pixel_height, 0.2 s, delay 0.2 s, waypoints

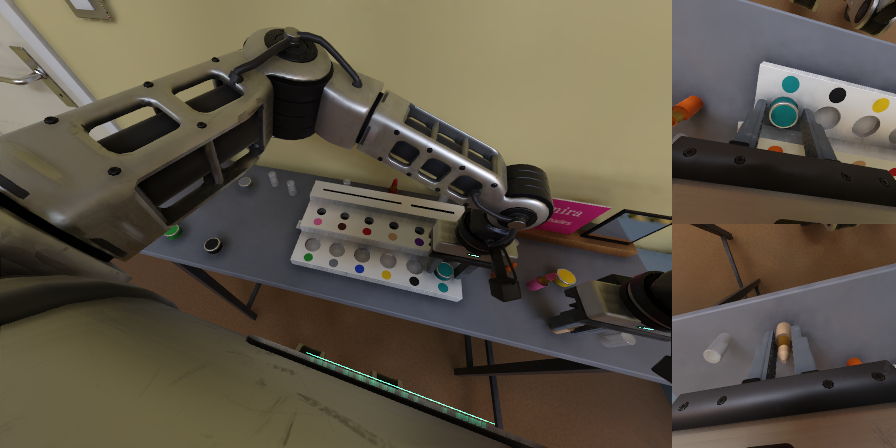R 398 413 78, 0 100 0, -97 0 23, 19. L 212 408 177, 0 100 0, -97 0 24, 42. Base. Head 18 55. Camera 443, 0 82 57, 100 0 0

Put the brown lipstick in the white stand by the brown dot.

R568316050500501501495 L434249083499501500493 B500500500 E499499
